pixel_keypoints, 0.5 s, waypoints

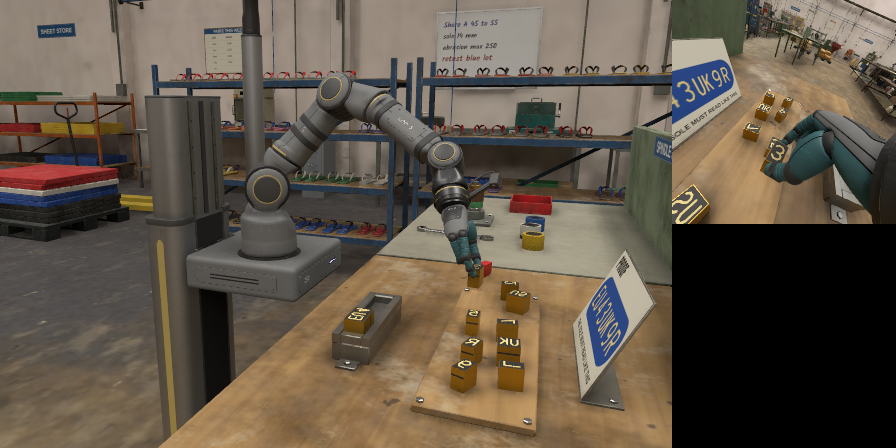R 239 76 920, 36 93 2, -46 20 -87, 16, tips 13 19 104, 12 57 105, 6 37 55. Base. Camera 385, 0 -97 -22

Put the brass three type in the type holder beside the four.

R566463486579568443566569473t502521494i504479493m500501497
